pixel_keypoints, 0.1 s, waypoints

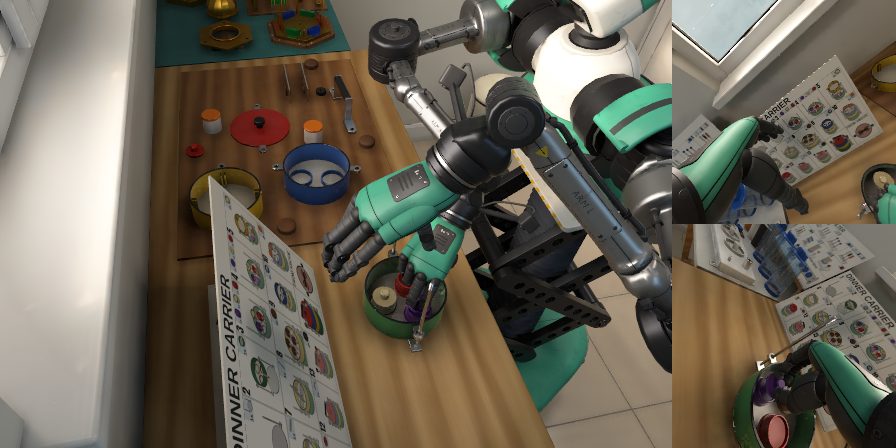R 141 119 885, -19 70 69, -51 53 -67, 8, tips 15 34 124, 24 57 125, 6 56 125, -10 43 56, -22 41 51. L 53 30 632, -2 67 74, 98 -13 15, 96, tips 15 12 123, 21 -106 124, 4 -106 125, -13 -107 122, -28 -104 102. Base. Camera 802, 2 -67 -74

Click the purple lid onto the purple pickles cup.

R611539508587605504582616509t501513496i499494498m500493497r500500500l501499500 L554424500 B500500500
